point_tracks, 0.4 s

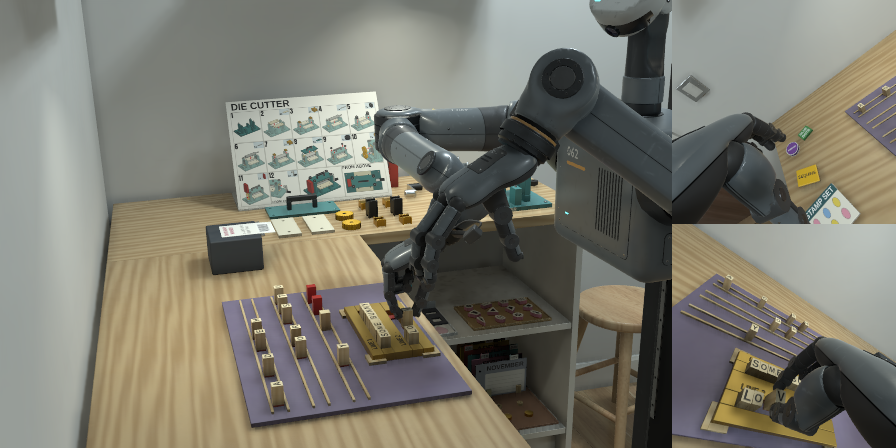R 117 140 1375, 2 95 30, -100 0 8, 4, tips 16 32 124, 25 60 125, 6 44 67, -13 42 59. L 153 39 959, 4 95 31, 96 -11 24, 96, tips 17 13 122, 29 -106 123, 6 -107 125, -18 -107 121. Camera 1449, -4 -95 -31
0: (405.4, 238.8, 1.340)
1: (412.3, 307.3, 1.374)
2: (398.1, 307.1, 1.376)
3: (0.016, 0.032, 0.124)
4: (0.025, 0.060, 0.125)
5: (0.006, 0.044, 0.067)
6: (-0.013, 0.042, 0.059)
10: (468.2, 155.9, 0.922)
11: (512.4, 250.5, 0.973)
12: (419.9, 263.0, 0.946)
13: (0.017, 0.013, 0.122)
14: (0.029, -0.106, 0.123)
15: (0.006, -0.107, 0.125)
16: (-0.018, -0.107, 0.121)

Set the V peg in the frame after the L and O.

0: (405.6, 252.1, 1.344)
1: (411.4, 320.1, 1.379)
2: (399.4, 320.0, 1.380)
3: (0.017, 0.034, 0.123)
4: (0.025, 0.056, 0.124)
10: (467.8, 156.0, 0.923)
11: (512.1, 250.5, 0.973)
12: (419.6, 263.0, 0.946)
